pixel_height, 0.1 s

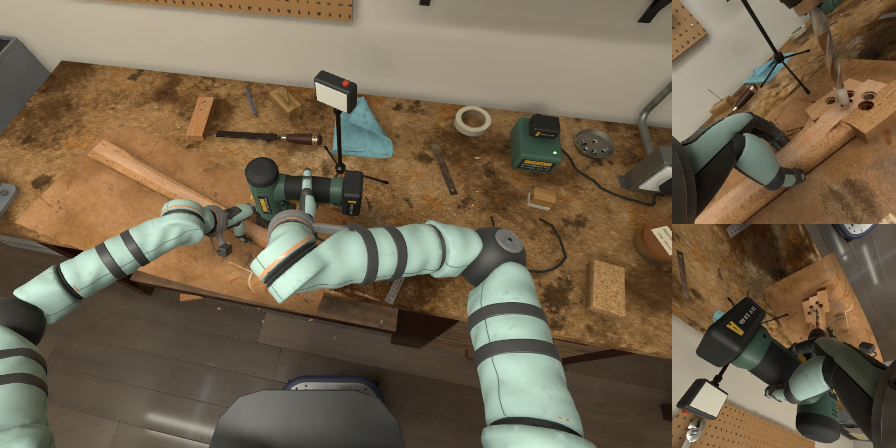R -68 463 315, 6 -2 100, -26 97 4, 56, tips 14 24 106, 24 73 107, 1 113 98. L -221 727 354, 16 98 -8, -49 0 -87, 36, tips 12 -15 104, 17 -63 105, 3 -64 105. Base. Camera 750, -3 89 45, 100 4 0

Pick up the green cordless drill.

R303180287500500501485t509538481i493465493m497501499 L254230021500500500485t503467489i500521494m500512497 B500500500
